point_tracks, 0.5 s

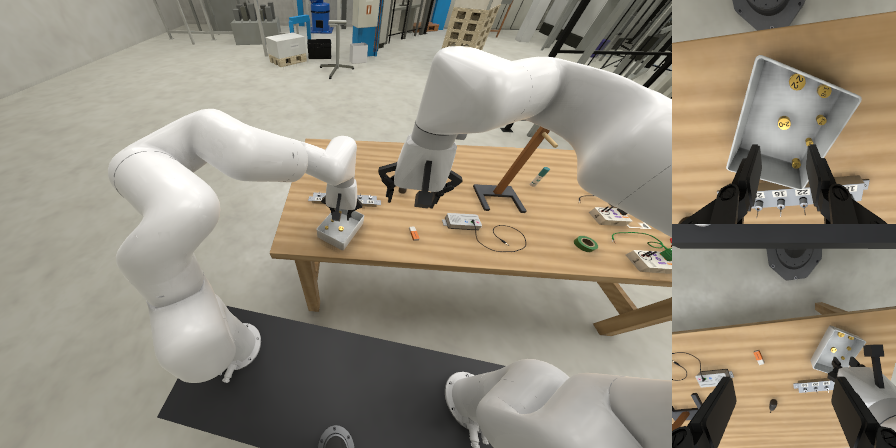R 177 -61 527, 0 64 77, -98 -15 13, 89. L 20 -41 807, 1 63 78, -98 -15 13, 45. Camera 701, 0 -64 -77
0: (426.0, 152.2, 0.435)
1: (434.0, 200.3, 0.520)
2: (386.6, 193.9, 0.534)
10: (341.0, 186.5, 0.714)
11: (331.6, 210.4, 0.812)
12: (349.5, 213.0, 0.803)

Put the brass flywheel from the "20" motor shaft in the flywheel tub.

10: (341.6, 178.6, 0.691)
11: (325.6, 203.4, 0.790)
12: (356.3, 207.9, 0.777)
